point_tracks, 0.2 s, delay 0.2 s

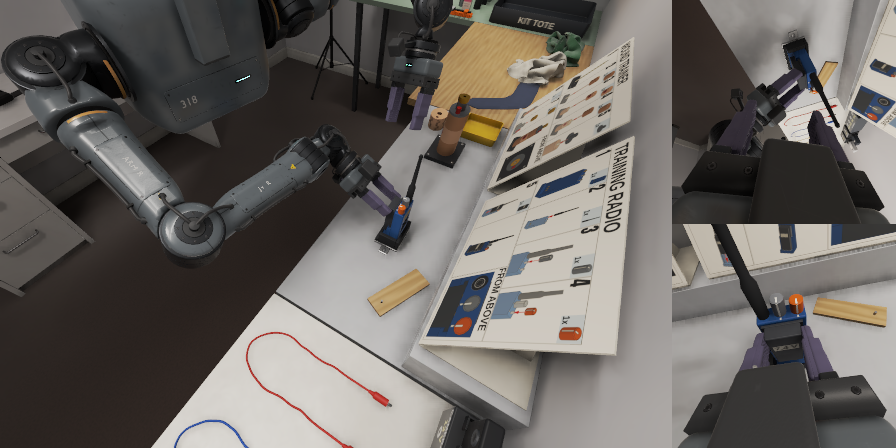R 131 -50 736, 74 66 12, -53 68 -51, 43. L 152 -234 679, -16 87 46, 55 47 -70, 67. Base. Camera 673, 0 -60 -80
0: (352.5, 168.6, 0.722)
1: (394.1, 194.2, 0.752)
2: (382.7, 210.9, 0.720)
10: (418.1, 59.2, 0.623)
11: (417.1, 123.8, 0.648)
12: (389.7, 114.9, 0.709)
base: (0.000, 0.000, 0.000)

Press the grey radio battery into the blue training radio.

0: (352.4, 171.6, 0.730)
1: (392.7, 198.1, 0.758)
2: (383.1, 212.1, 0.730)
10: (418.2, 59.2, 0.623)
11: (417.1, 123.8, 0.648)
12: (389.8, 114.8, 0.709)
